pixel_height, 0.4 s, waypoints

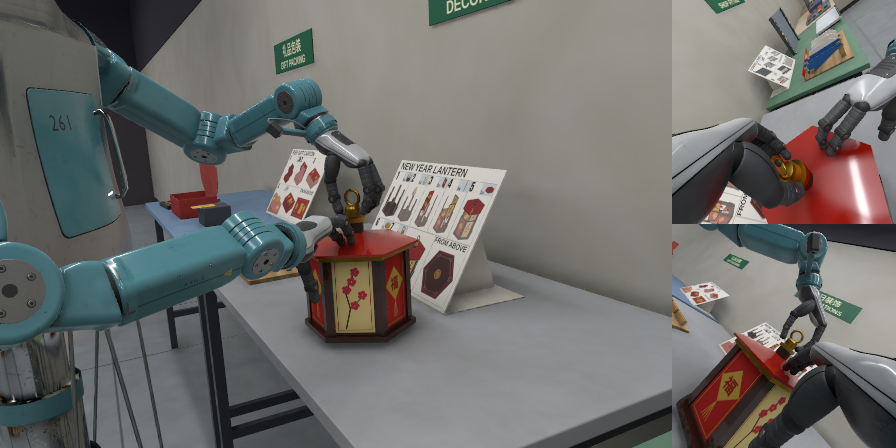R -25 237 855, 31 78 55, 45 -63 64, 96, tips 15 -12 123, 21 101 125, 4 106 126. L 18 156 951, 0 100 1, -88 0 47, 35, tips 15 -21 124, 21 -72 125, 4 -72 125. Base. Camera 385, -1 19 98, 100 7 0

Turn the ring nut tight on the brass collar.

R329269141498499501490t500500500i500489502m500500500 L352206228499404499491t500494500i500505501m500503501
